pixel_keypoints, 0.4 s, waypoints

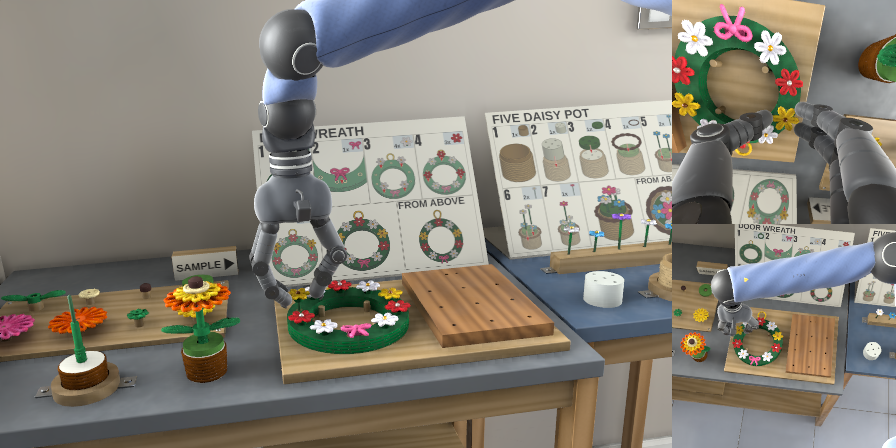R -56 96 922, 4 95 30, -98 10 -17, 29, tips 0 -27 176, 15 24 178, -15 25 178. Camera 442, -5 -95 -30

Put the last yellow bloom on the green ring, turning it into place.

R457488504474598502451603505t500513495i500489497m500490496
